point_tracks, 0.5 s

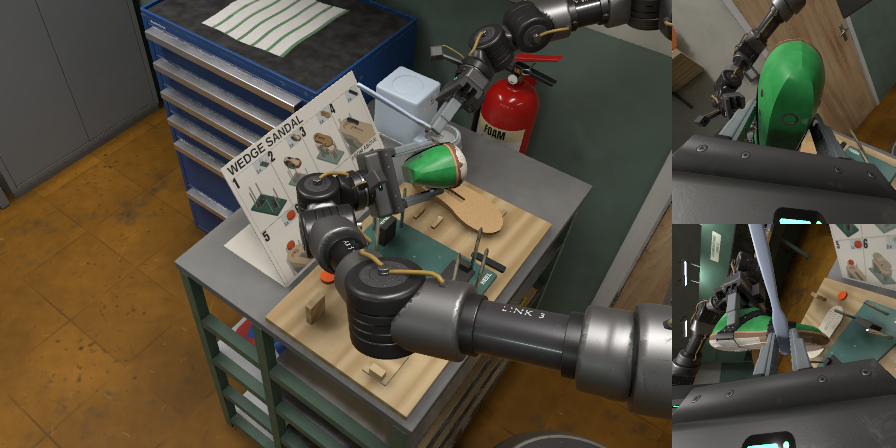R 189 -183 1196, -57 79 -22, -27 7 96, 17. L 164 -96 1089, 92 -28 26, 25 95 16, 73. Base. Camera 1096, 0 -67 -74
0: (467.2, 80.8, 1.222)
1: (438.3, 125.2, 1.178)
2: (430.1, 129.4, 1.214)
10: (366.5, 186.1, 1.058)
11: (435.1, 193.1, 1.097)
12: (423.2, 141.6, 1.082)
base: (0.000, 0.000, 0.000)

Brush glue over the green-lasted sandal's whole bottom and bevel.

0: (471.4, 73.1, 1.155)
1: (437.7, 126.2, 1.139)
2: (434.4, 127.4, 1.159)
10: (366.7, 186.2, 1.056)
11: (434.8, 190.4, 1.094)
12: (424.1, 144.1, 1.080)
